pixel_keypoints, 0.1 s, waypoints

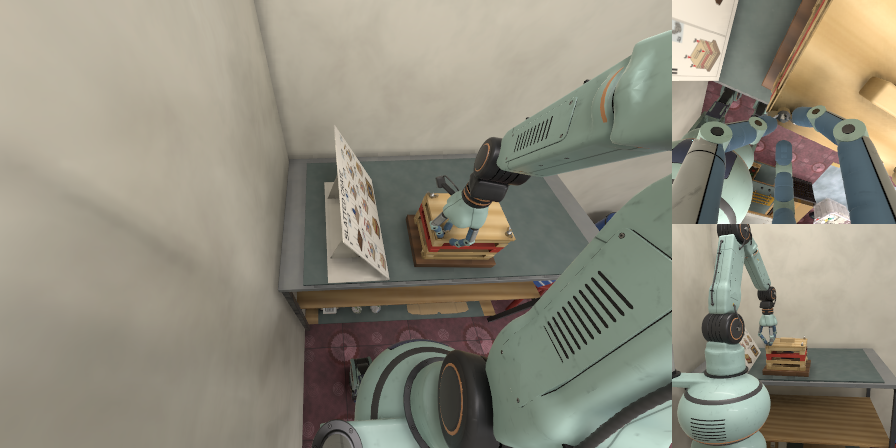R 294 25 630, 0 54 84, 100 2 -1, 24, tips 0 -16 146, 20 6 148, -20 11 147. Base. Camera 737, 0 -54 -84

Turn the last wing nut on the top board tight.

R628474497601511503613518492t500497502i480504494m500500500 B500500500
